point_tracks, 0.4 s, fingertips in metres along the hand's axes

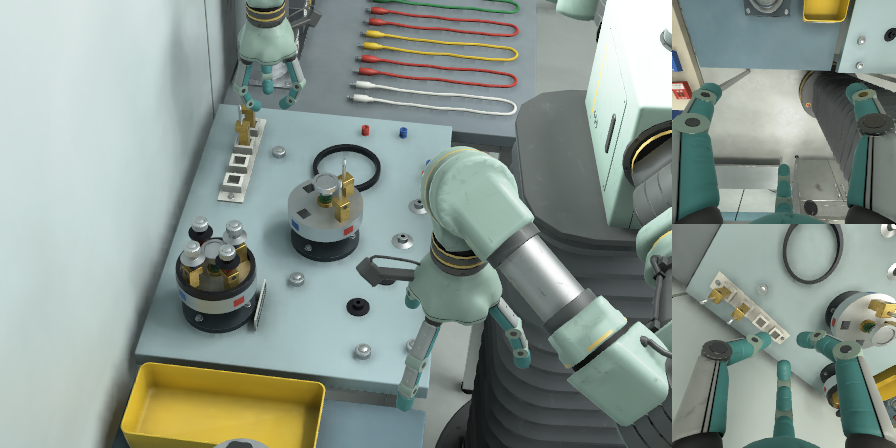R -107 -205 1757, -1 72 70, 13 69 -71, 35, tips 0 -26 147, 22 13 147, -22 13 147. L 122 139 1201, -1 72 70, -40 -64 65, 142, tips 0 82 147, 71 -41 147, -71 -41 147. Base. Camera 1266, 2 -71 -70
0: (265.7, 33.0, 1.673)
1: (266.9, 85.3, 1.777)
2: (269.9, 106.2, 1.738)
3 thumb: (0.000, -0.026, 0.147)
4 index: (0.022, 0.013, 0.147)
5 middle: (-0.022, 0.013, 0.147)
10: (455.8, 274.9, 1.117)
11: (412.6, 298.6, 1.253)
12: (482.0, 404.9, 1.148)
13 thumb: (0.000, 0.082, 0.147)
14 index: (0.071, -0.041, 0.147)
15 middle: (-0.071, -0.041, 0.147)
base: (0.000, 0.000, 0.000)

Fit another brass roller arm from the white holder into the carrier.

0: (237.4, 41.3, 1.775)
1: (235.8, 90.2, 1.878)
2: (246.2, 109.2, 1.842)
3 thumb: (0.000, -0.025, 0.147)
5 middle: (-0.023, 0.013, 0.147)
10: (455.6, 274.8, 1.117)
11: (412.5, 298.6, 1.254)
12: (481.9, 404.8, 1.148)
